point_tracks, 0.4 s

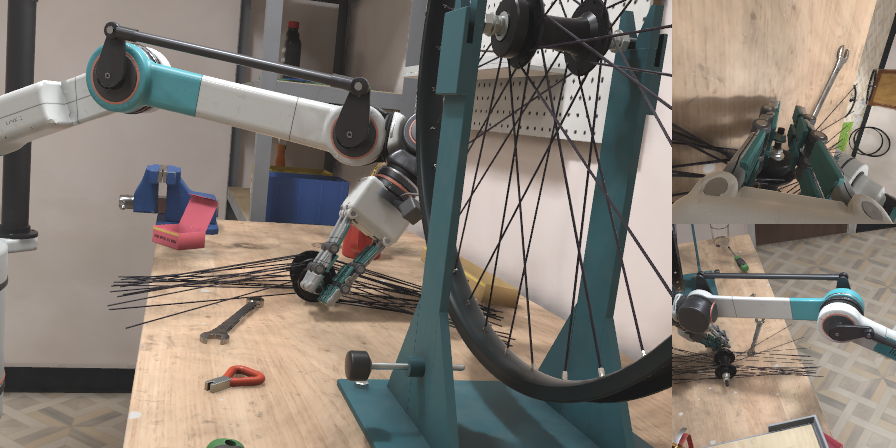R -17 83 975, -59 79 -15, -77 -61 -19, 20. Camera 275, 10 -98 -15
0: (373.4, 214.5, 0.994)
1: (333.6, 292.4, 0.979)
2: (311.3, 275.3, 0.971)

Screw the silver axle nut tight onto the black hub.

0: (373.8, 214.7, 0.994)
1: (336.2, 294.4, 0.981)
2: (308.7, 273.1, 0.971)
